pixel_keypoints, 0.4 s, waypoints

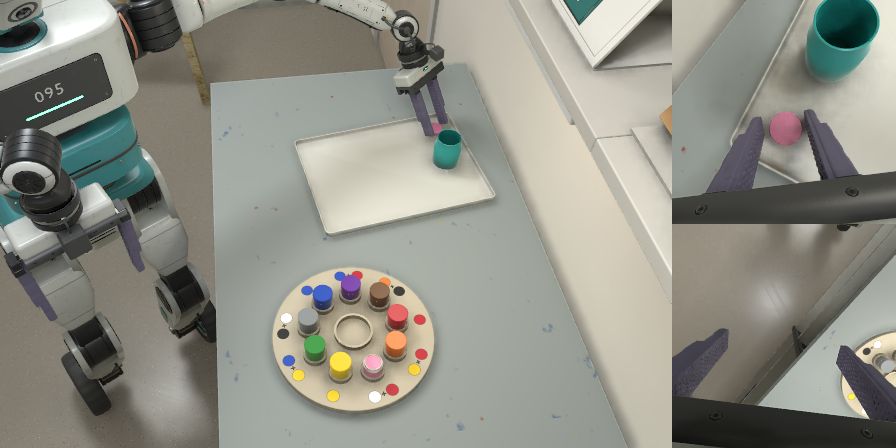R -356 90 967, -1 63 78, 79 -48 39, 128. L 245 -244 1615, 36 79 49, -65 59 -48, 48. Camera 1123, 1 -63 -78

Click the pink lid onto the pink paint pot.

R234515500211629500304552500 L584284498592358501604341496
